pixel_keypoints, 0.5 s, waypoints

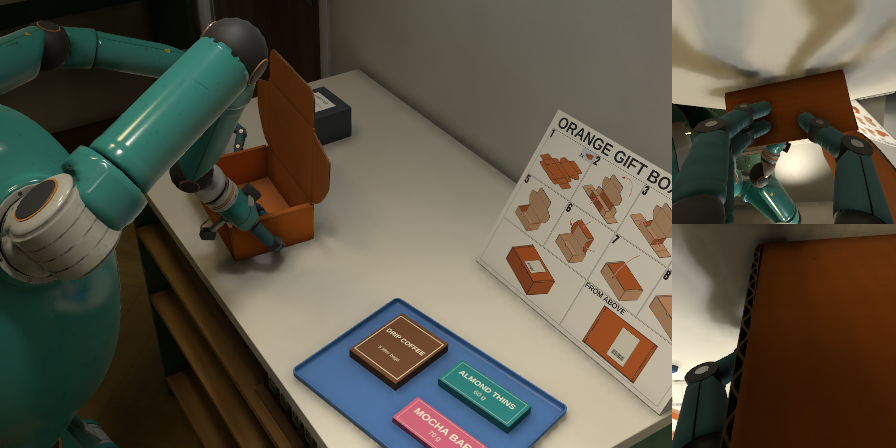R -109 28 1524, 55 49 67, -42 -54 73, 4, tips 0 -15 128, 12 6 129, -12 6 128. L -225 -132 1683, 37 87 -33, 93 -36 10, 30, tips 0 25 146, 12 -23 147, -12 -23 147. Base. Camera 947, -1 -80 -60

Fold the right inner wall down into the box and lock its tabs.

R400477499444530500440521498t500513493i500493497m500488490 L370330498403396499377410498t500500500i500500500m500500500 B500500500
